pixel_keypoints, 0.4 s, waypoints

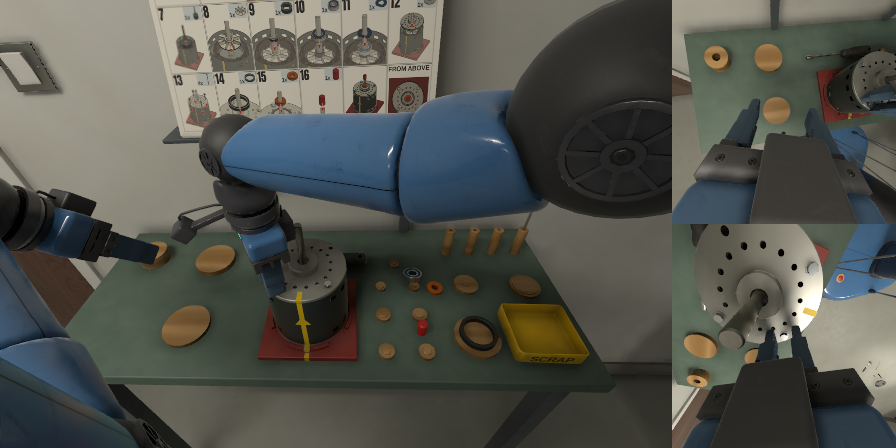R -100 89 490, 5 77 64, 47 54 -70, 23. L -305 35 459, 24 28 93, 94 18 -29, 66. Base. Camera 1314, -5 -77 -64

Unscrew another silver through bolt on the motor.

R420494500434577484438589516 L201500500 B500500500
